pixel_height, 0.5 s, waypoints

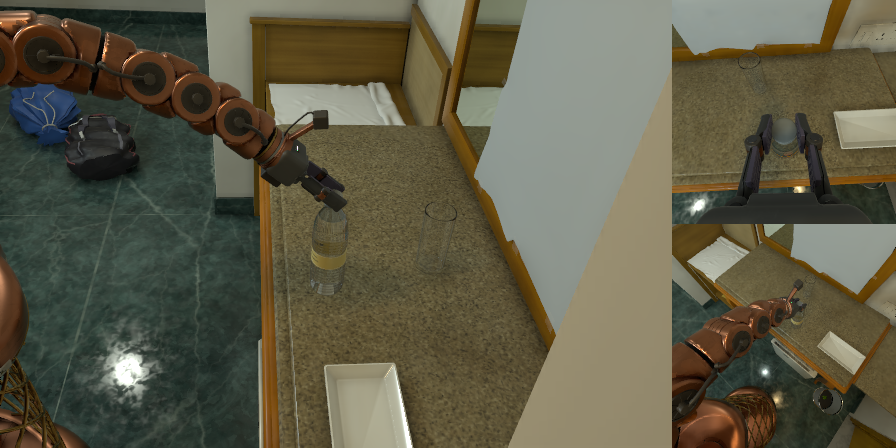R 44 631 871, 76 64 6, 8 0 -100, 29. Camera 889, 4 62 78, 100 -7 0

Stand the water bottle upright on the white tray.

R366270260500500500472
